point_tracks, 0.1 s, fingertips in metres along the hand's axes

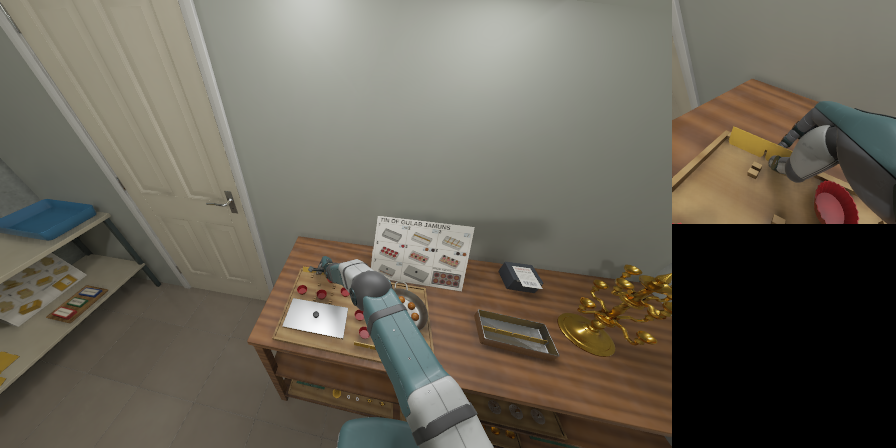R -87 230 1097, -46 59 67, 20 -66 72, 0, tips 16 36 123, 16 58 124, 7 43 69. Base. Camera 890, 0 -78 -63
0: (327.8, 258.1, 1.017)
1: (316.7, 271.6, 1.090)
2: (317.7, 268.3, 1.105)
3 thumb: (0.016, 0.036, 0.123)
4 index: (0.016, 0.058, 0.124)
5 middle: (0.007, 0.043, 0.069)
base: (0.000, 0.000, 0.000)

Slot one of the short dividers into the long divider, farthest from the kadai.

0: (327.6, 257.9, 1.014)
1: (316.5, 271.4, 1.087)
2: (317.5, 268.1, 1.102)
3 thumb: (0.016, 0.038, 0.123)
4 index: (0.016, 0.056, 0.124)
5 middle: (0.007, 0.044, 0.068)
